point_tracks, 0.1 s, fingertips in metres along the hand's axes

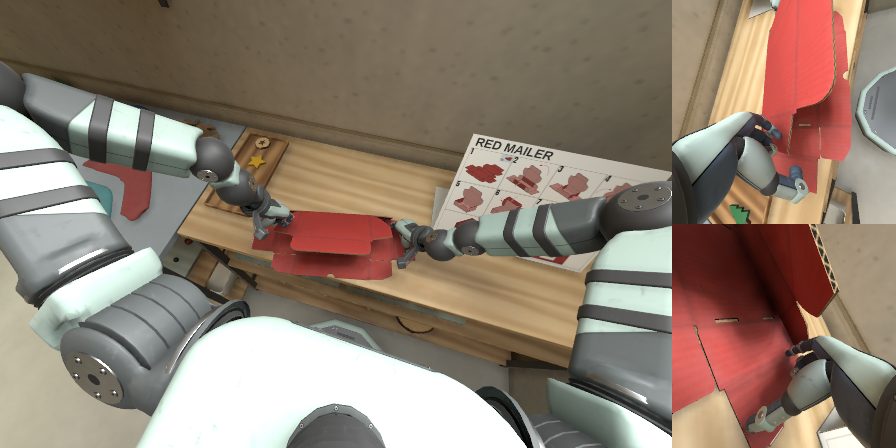R 186 49 736, -1 46 89, -32 -84 43, 65, tips 12 -15 101, 13 88 104, 5 37 63, -8 34 55. L -158 21 627, -28 67 69, -67 37 -64, 29, tips 13 -10 91, 13 -67 91, 5 -37 63, -8 -34 55. Base. Head 18 62. Camera 1462, 0 -47 -88
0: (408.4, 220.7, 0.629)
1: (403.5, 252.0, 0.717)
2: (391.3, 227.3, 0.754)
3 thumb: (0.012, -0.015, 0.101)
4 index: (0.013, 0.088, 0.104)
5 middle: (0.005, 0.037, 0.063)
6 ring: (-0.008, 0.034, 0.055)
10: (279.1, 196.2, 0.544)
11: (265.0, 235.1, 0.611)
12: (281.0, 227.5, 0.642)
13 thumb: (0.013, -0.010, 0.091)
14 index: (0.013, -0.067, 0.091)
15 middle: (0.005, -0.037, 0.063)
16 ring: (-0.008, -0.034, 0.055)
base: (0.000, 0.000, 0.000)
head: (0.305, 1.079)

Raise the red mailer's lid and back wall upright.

0: (407.7, 224.2, 0.640)
1: (402.0, 252.7, 0.730)
2: (392.3, 232.7, 0.761)
3 thumb: (0.019, -0.004, 0.104)
4 index: (0.012, 0.074, 0.106)
6 ring: (-0.008, 0.034, 0.056)
10: (283.0, 212.8, 0.565)
11: (265.7, 248.5, 0.627)
12: (281.8, 241.8, 0.660)
